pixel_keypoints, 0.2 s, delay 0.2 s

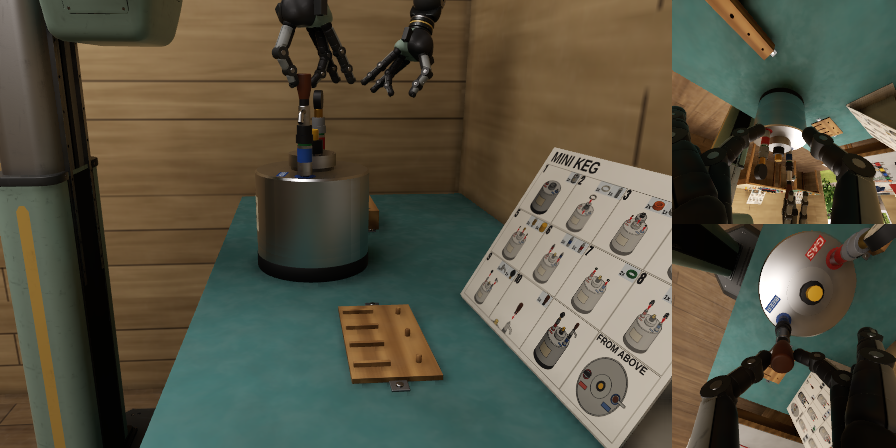R -55 -259 941, -2 96 28, 80 -16 58, 23, tips 0 -23 145, 23 87 141, 0 18 146, -23 87 141. L 157 -318 1260, -29 95 -8, 76 18 -62, 42, tips 0 31 145, 23 -102 129, 0 -29 147, -23 -101 131. Base. Camera 388, 0 -96 -28

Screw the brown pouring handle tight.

R468172500457281498480281502t500496500i500500500m500503500r500500500 L579229500577299498553299502t500501500i500500500r500498498 B500500500
